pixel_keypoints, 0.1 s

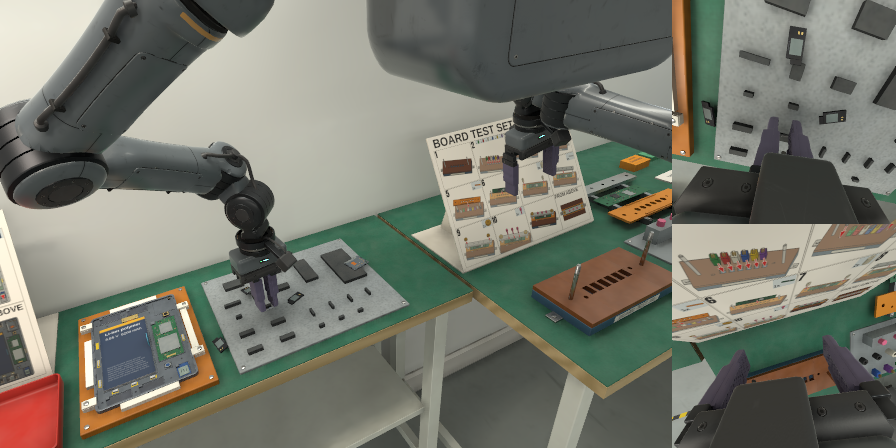R 416 -97 959, 23 79 57, 87 -43 24, 94. L -134 148 868, 6 87 50, 84 -31 45, 15. Base. Camera 587, -6 -87 -49

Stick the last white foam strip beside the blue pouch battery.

R693354500 L418533496434606495420615499 B500500500
